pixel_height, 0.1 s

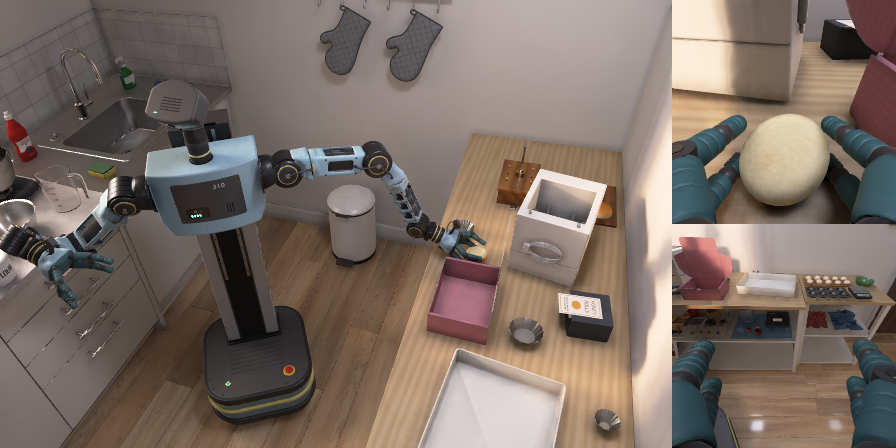R -682 943 920, 86 38 -35, -36 -4 -93, 112, tips 19 -66 131, 19 66 131, -19 66 131, -19 -66 131. L 391 1274 1290, 88 34 -33, -35 0 -94, 61, tips 19 38 131, 19 -39 131, -19 -40 131, -19 40 131. Base. Camera 1306, -4 65 76, 100 7 0

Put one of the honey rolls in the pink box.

R090281363 L477253032500500500491t500495500i500505500m500505500r500495500
